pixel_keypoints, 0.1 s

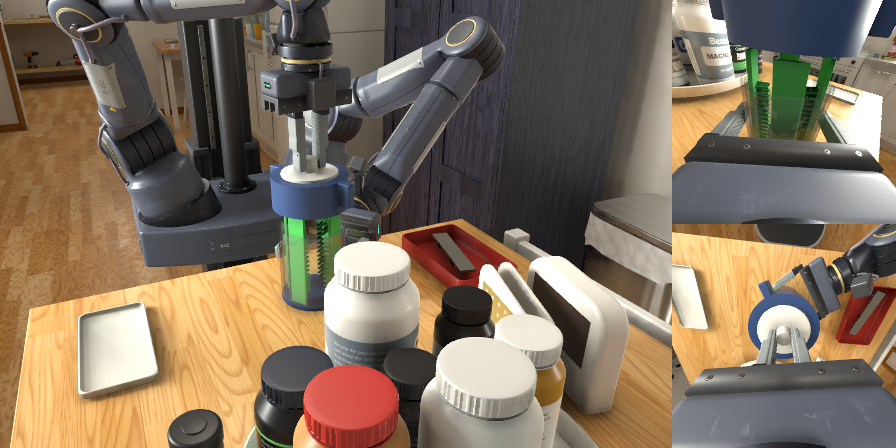R -36 -88 749, 1 91 42, 83 -24 50, 20. L -34 49 809, -49 48 -73, -87 -19 45, 98. Base. Camera 443, -2 -91 -41

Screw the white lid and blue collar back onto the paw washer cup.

R470274501466409508479405495 L514490500446537498508560503 B500500500
